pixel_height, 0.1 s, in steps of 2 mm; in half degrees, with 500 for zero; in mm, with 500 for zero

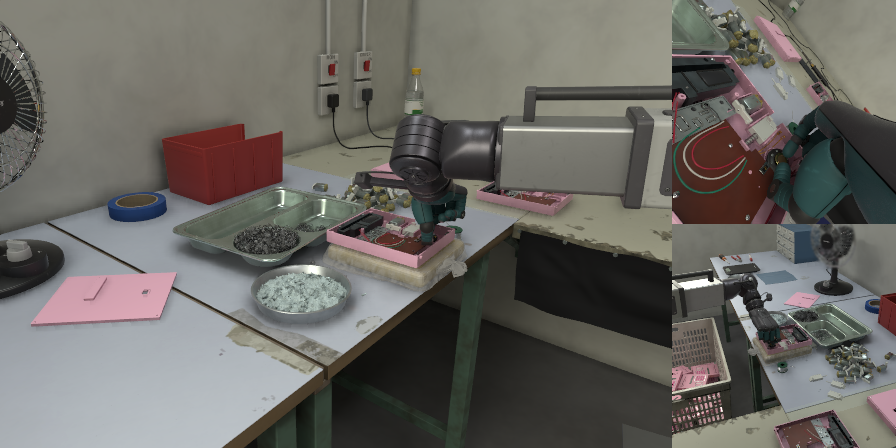R 161 338 778, 15 98 11, 34 -15 93, 0, tips 17 36 104, 19 59 104, 7 32 73, -8 29 66, -17 30 59. Camera 1097, 0 37 93, 100 -1 0

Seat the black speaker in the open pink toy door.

R430238379498500501500t500503498i500496498m500500500r500500498l501500501
